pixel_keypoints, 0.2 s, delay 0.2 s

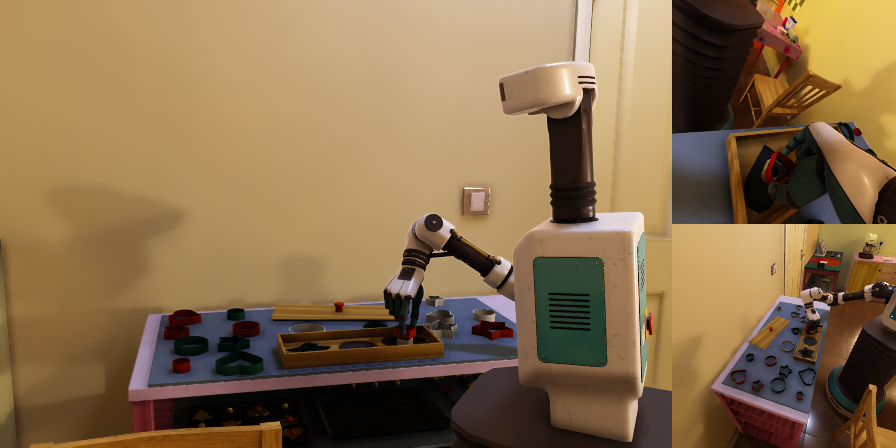R 168 238 1488, -1 99 15, -52 13 -84, 26, tips 15 19 124, 15 74 125, 7 44 67, -10 42 59, -21 40 54. Base. Camera 532, 0 -99 -16

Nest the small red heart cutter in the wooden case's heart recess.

R572583502574655497567659506t500505499i500495499m500500500r500500500l500500500 B500500500
